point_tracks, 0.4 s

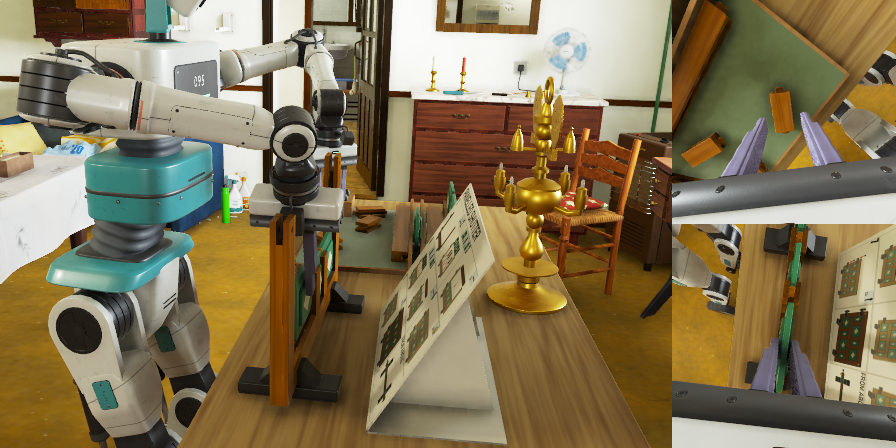R -54 93 1092, 2 83 56, 99 7 -13, 17. L -21 -21 1647, -4 96 28, -80 14 -58, 52. Base. Camera 546, 3 -96 -29
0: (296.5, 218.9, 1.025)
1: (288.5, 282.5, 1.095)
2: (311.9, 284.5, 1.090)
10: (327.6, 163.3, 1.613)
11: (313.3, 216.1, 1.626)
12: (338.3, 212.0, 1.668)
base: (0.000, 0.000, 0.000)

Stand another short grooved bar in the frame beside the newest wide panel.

0: (296.7, 221.3, 1.027)
1: (293.9, 285.6, 1.095)
2: (306.9, 286.7, 1.092)
10: (328.6, 167.8, 1.614)
11: (314.5, 220.6, 1.629)
12: (339.5, 216.1, 1.670)
